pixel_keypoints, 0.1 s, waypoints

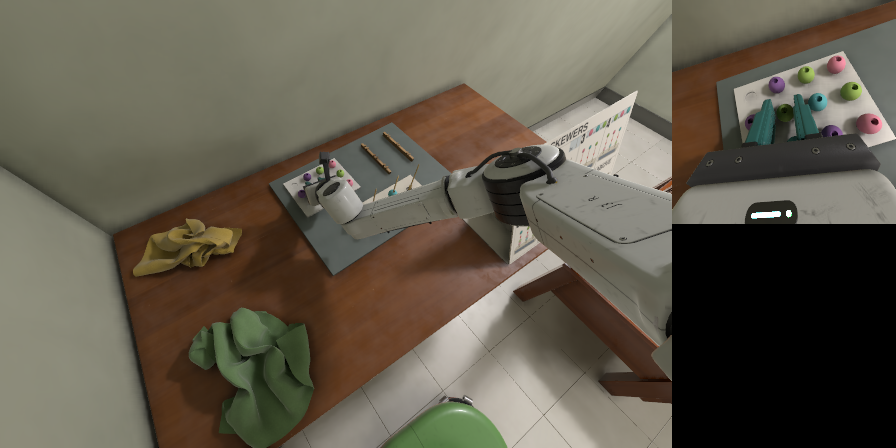R -63 -117 794, -32 -30 90, 91 -36 21, 28. Base. Head -30 60. Camera 667, 0 -50 -87

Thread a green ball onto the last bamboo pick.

R490451500471443501485437499 B500500500 E499498
